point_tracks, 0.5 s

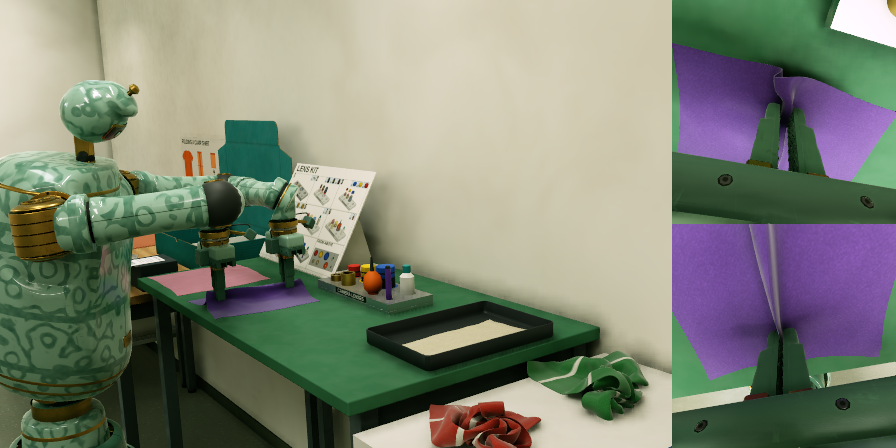R -268 163 1794, 5 98 18, 53 12 -84, 2. L -116 139 1878, 6 98 17, 54 11 -83, 9. Base. Camera 1336, -5 -98 -17
0: (214.3, 242.8, 1.773)
1: (216.6, 292.7, 1.803)
2: (220.5, 294.6, 1.785)
10: (283.0, 232.0, 1.857)
11: (289.8, 281.9, 1.866)
12: (283.8, 279.8, 1.890)
base: (0.000, 0.000, 0.000)

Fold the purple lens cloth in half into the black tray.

0: (213.5, 232.0, 1.768)
1: (215.9, 282.4, 1.798)
2: (219.4, 284.1, 1.781)
10: (282.3, 221.7, 1.853)
11: (288.6, 271.6, 1.863)
12: (283.5, 269.9, 1.884)
